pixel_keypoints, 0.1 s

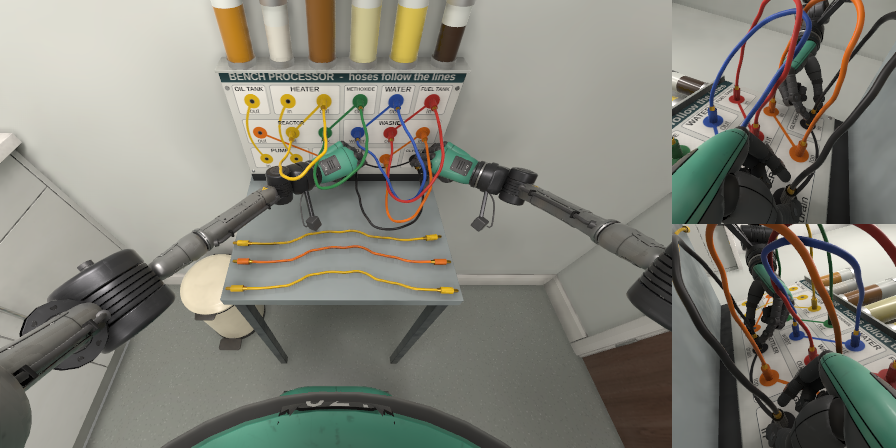R 211 -145 716, -38 -20 90, -82 -38 -43, 10, tips 15 29 124, 15 64 125, 6 44 77, -10 41 66, -21 40 59. L 49 -145 715, 37 -20 91, -82 39 42, 11, tips 15 -29 124, 15 -65 126, 6 -44 72, -10 -40 64, -22 -40 58. Base. Head 0 50. Camera 578, 0 -59 -80

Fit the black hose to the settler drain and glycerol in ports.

R618420493588422496576412492t500500500i499500501m500500500r500500500l500499501 L501419494514421493522414497t500500500i500500500m500500502r500500501l500500501 B500500500
